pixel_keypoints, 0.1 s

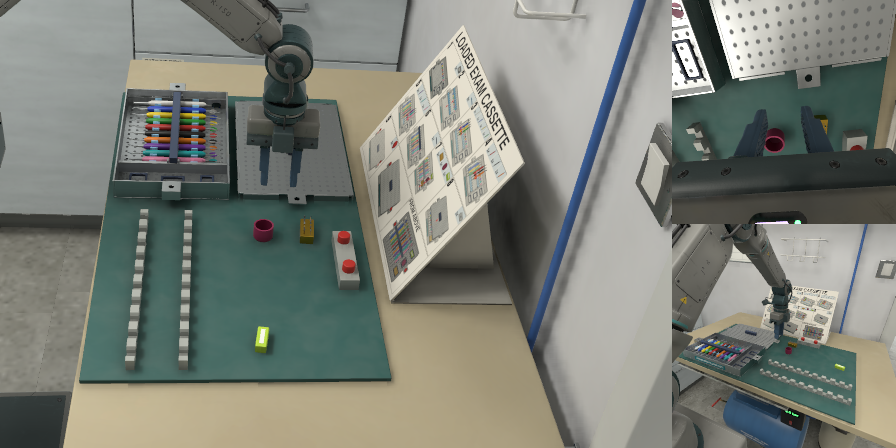R -93 -76 1510, -10 78 61, 99 5 10, 36. Base. Camera 949, 10 -79 -61

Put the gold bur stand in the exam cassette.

R466356486442448487476452487 B500500500
